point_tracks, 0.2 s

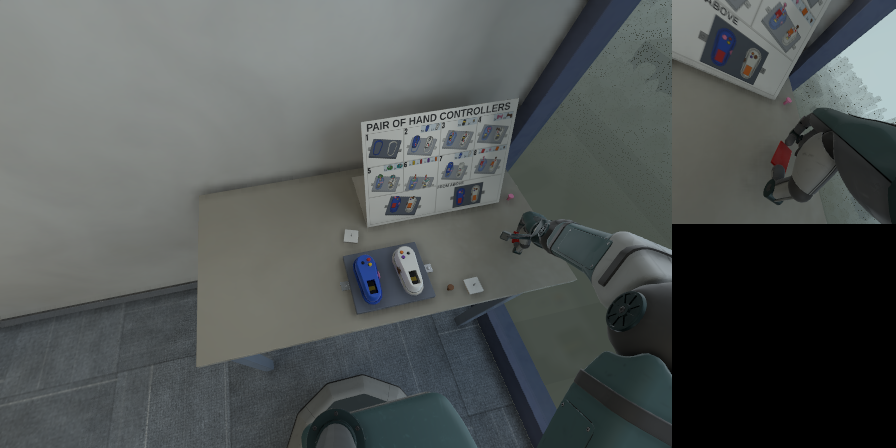R 500 43 815, 7 52 85, 43 -78 45, 22, tips 17 21 106, 17 72 108, 6 45 65. Base. Head 77 60. Camera 764, 0 -50 -87
0: (538.1, 214.7, 0.714)
1: (514.7, 244.6, 0.806)
2: (517.1, 232.4, 0.825)
3: (0.017, 0.021, 0.106)
4: (0.017, 0.072, 0.108)
5: (0.006, 0.045, 0.065)
base: (0.000, 0.000, 0.000)
head: (1.349, 1.051)

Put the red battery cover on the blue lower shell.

0: (539.5, 208.7, 0.676)
1: (515.3, 238.5, 0.772)
2: (516.8, 230.3, 0.784)
3: (0.016, 0.024, 0.105)
4: (0.018, 0.068, 0.106)
5: (0.006, 0.044, 0.065)
